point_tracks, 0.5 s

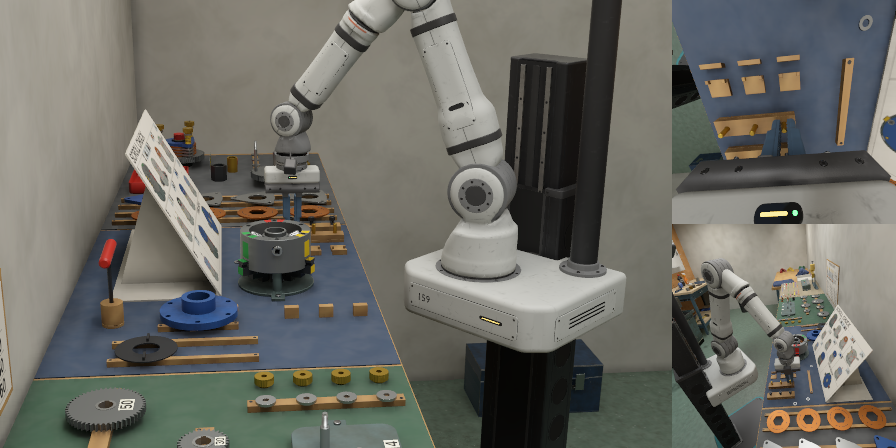R -91 0 1945, -1 96 29, -99 2 -10, 8. Base. Camera 611, 1 -96 -29
0: (290.9, 167.2, 1.910)
1: (298.0, 223.0, 1.946)
2: (284.3, 223.3, 1.944)
base: (0.000, 0.000, 0.000)

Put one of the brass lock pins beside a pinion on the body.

0: (291.0, 162.0, 1.906)
1: (296.0, 218.2, 1.942)
2: (286.4, 218.4, 1.940)
